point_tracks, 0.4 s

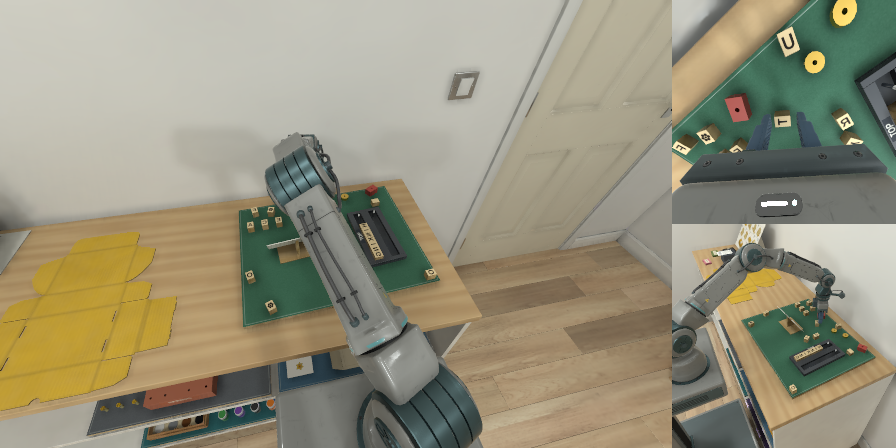R -84 -58 963, 1 69 73, 95 21 -21, 36. Base. Camera 718, 0 -69 -72
0: (306.9, 176.6, 0.876)
1: (302.0, 203.9, 0.969)
2: (317.7, 207.2, 0.957)
base: (0.000, 0.000, 0.000)

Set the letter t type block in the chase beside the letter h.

0: (306.4, 176.8, 0.878)
1: (301.3, 203.9, 0.971)
2: (316.8, 207.4, 0.959)
